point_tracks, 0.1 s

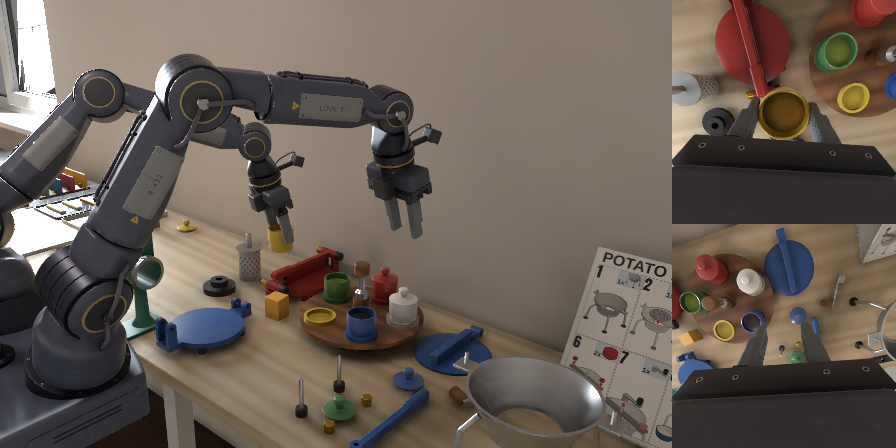R 124 5 1128, 19 86 48, 63 27 -73, 42. L -123 21 1421, 21 87 45, 52 29 -80, 59. Base. Camera 687, 1 -94 -34
0: (395.0, 165.3, 1.070)
1: (392.6, 221.0, 1.151)
2: (417.4, 230.6, 1.105)
10: (266.7, 184.7, 1.367)
11: (288.6, 237.9, 1.390)
12: (272.7, 227.2, 1.453)
base: (0.000, 0.000, 0.000)

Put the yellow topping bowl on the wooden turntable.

0: (394.9, 165.2, 1.070)
1: (392.5, 221.0, 1.151)
2: (417.3, 230.6, 1.105)
10: (278.5, 191.5, 1.327)
11: (300.0, 246.0, 1.350)
12: (285.7, 235.5, 1.410)
